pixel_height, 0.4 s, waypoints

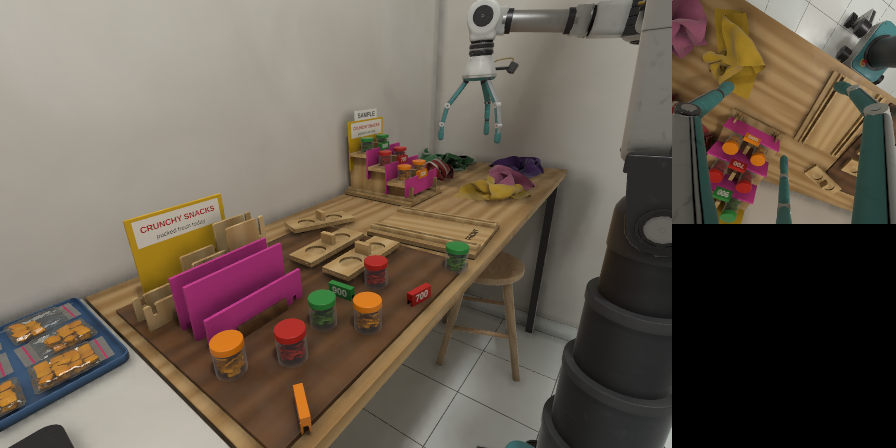R 381 152 1021, 0 100 0, -67 0 -74, 165, tips 0 -89 200, 77 44 200, -77 44 200. Base. Camera 370, -2 36 93, 100 6 0

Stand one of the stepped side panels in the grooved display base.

R455137218501479500466t500519500i485491500m515491500 B500500500
